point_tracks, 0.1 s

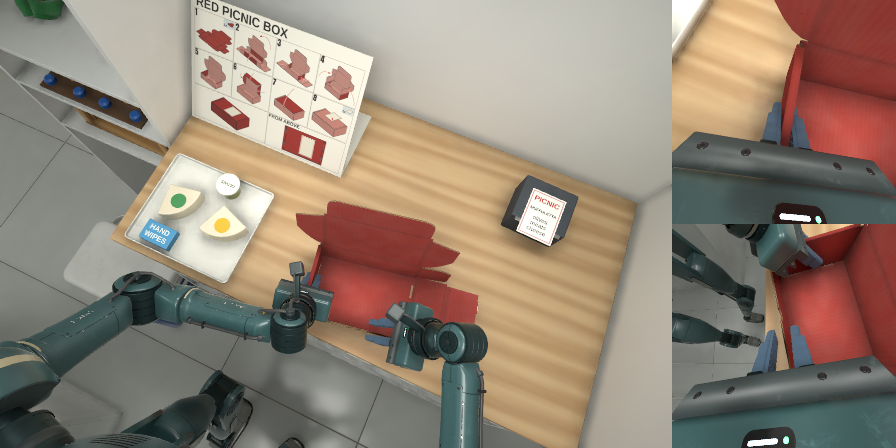R 75 209 856, -59 11 80, 26 -91 32, 20. L -51 121 953, 15 -31 94, 97 24 -7, 9. Base. Camera 967, 0 -34 -94
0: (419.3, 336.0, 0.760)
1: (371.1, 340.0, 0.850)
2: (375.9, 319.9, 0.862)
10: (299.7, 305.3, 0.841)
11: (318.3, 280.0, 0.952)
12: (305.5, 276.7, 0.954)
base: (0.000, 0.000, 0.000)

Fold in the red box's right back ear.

0: (419.2, 335.6, 0.760)
1: (371.0, 339.7, 0.850)
2: (375.8, 319.7, 0.862)
10: (298.9, 305.2, 0.847)
11: (315.9, 279.1, 0.958)
12: (304.8, 276.1, 0.960)
base: (0.004, -0.021, 0.105)
